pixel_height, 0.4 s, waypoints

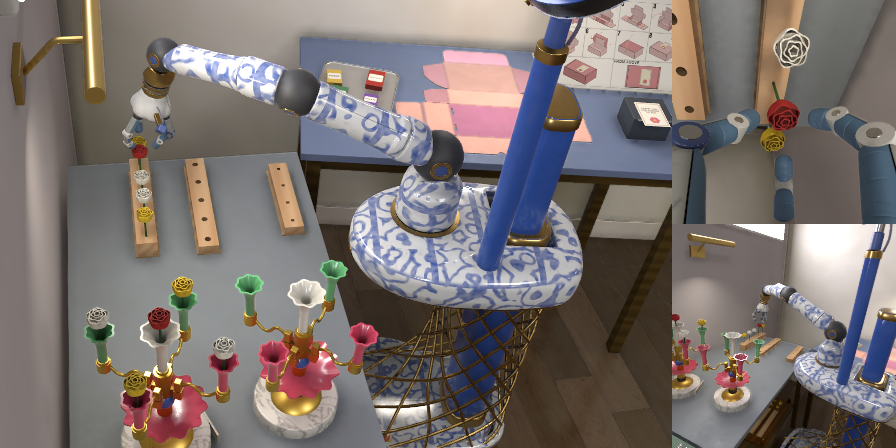R -331 1308 1672, -24 97 6, -96 -25 12, 50, tips 0 -33 147, 29 16 147, -29 17 147. Base. Camera 1489, 7 68 73, 100 -10 0

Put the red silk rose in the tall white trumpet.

R138149142500500500499t500500500i500500500m501500500
